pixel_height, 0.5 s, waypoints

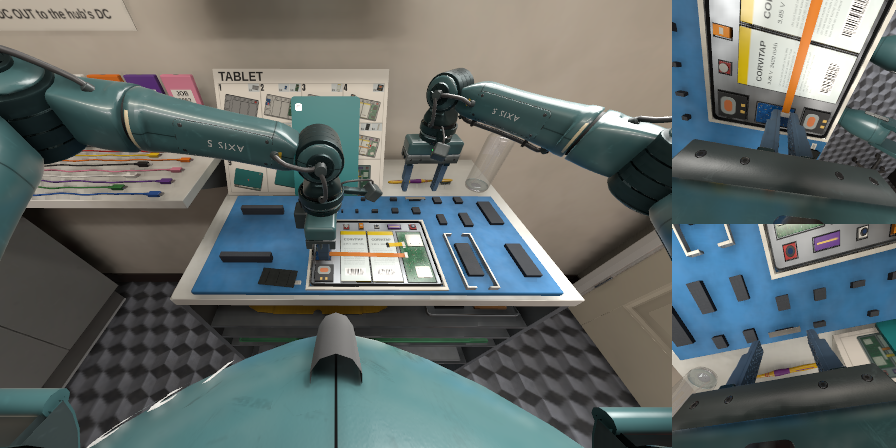R 206 329 454, 1 100 0, -100 1 0, 62. L -24 357 275, -1 100 0, -1 0 -100, 12. Base. Head 0 46. Camera 389, 0 72 70, 100 0 0

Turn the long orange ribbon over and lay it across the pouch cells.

R419184060 L323239063501498500495 B500500500
